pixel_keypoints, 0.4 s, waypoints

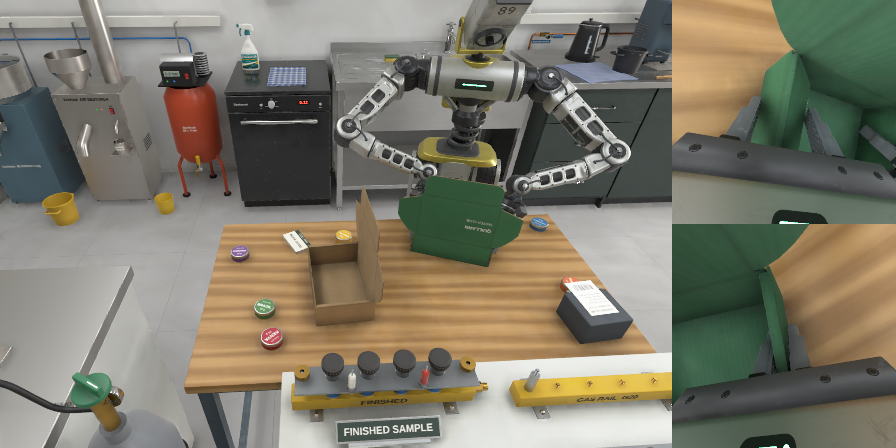R 260 38 1369, -16 98 12, -95 -18 24, 13. L 466 65 1305, -45 88 13, -89 -46 2, 57. Base. Camera 883, 1 -80 -61

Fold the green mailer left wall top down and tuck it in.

R584466506581521504572518504 L665480501637524502656538501
